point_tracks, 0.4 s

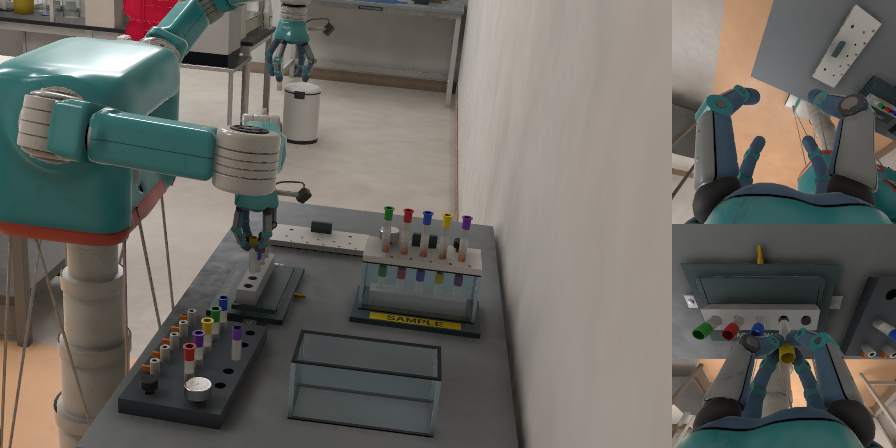R -153 36 1603, -8 93 35, -79 16 -60, 10, tips 0 -9 123, 12 0 123, 0 15 123, -11 0 123. L -109 -347 1976, -9 93 36, 89 24 -40, 71, tips 0 42 123, 42 0 123, 0 -42 123, -42 0 123. Base. Camera 1555, 8 -93 -36
0: (256.7, 181.6, 1.560)
1: (260.2, 240.8, 1.612)
2: (246.7, 243.5, 1.594)
3: (0.000, -0.009, 0.123)
4: (0.012, 0.000, 0.123)
5: (0.000, 0.015, 0.123)
6: (-0.011, 0.000, 0.123)
10: (291.8, 20.6, 1.934)
11: (305.2, 76.5, 1.958)
12: (271.4, 70.0, 1.995)
13: (0.000, 0.042, 0.123)
14: (0.042, 0.000, 0.123)
15: (0.000, -0.042, 0.123)
16: (-0.042, 0.000, 0.123)
base: (0.000, 0.000, 0.000)

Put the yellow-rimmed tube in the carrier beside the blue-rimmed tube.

0: (256.1, 194.9, 1.569)
1: (257.3, 253.9, 1.617)
2: (248.3, 255.8, 1.606)
3: (0.000, 0.003, 0.116)
4: (-0.007, 0.002, 0.112)
5: (0.001, -0.006, 0.111)
6: (0.006, 0.002, 0.113)
10: (291.7, 20.6, 1.934)
11: (305.2, 76.5, 1.958)
12: (271.3, 70.0, 1.995)
13: (0.000, 0.043, 0.123)
